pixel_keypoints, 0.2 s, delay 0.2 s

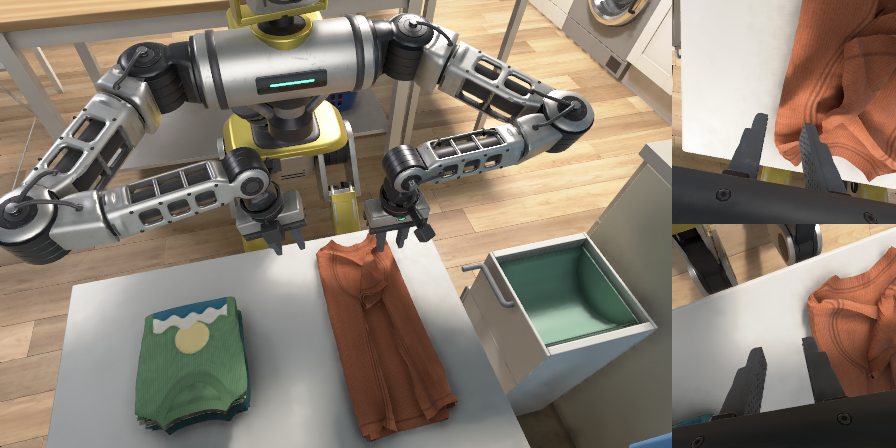R -89 40 798, 23 56 80, 96 -25 -10, 34. L 110 39 852, -1 62 79, -97 18 -15, 31. Base. Camera 1439, 1 -62 -79

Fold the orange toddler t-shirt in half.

L559478517541537515564530515 B500500500
